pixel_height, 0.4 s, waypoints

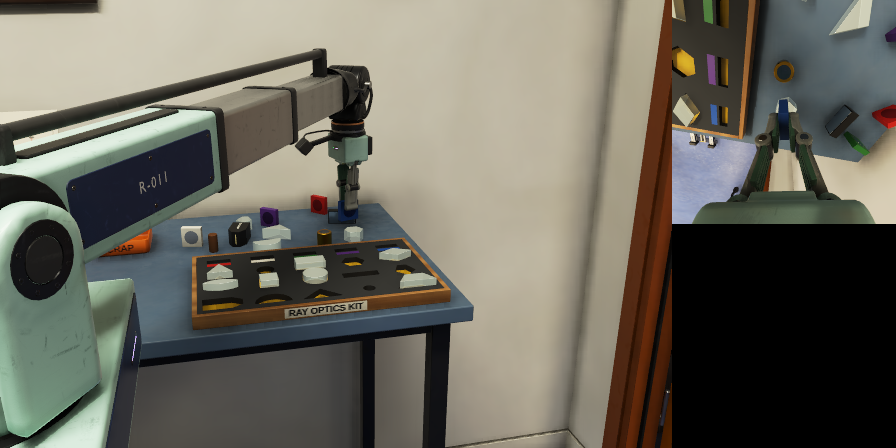R 18 377 1227, 0 100 0, -47 0 88, 11. Base. Camera 462, -1 33 94, 100 2 0

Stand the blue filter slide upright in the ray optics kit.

R382215081500531500489 B500500500
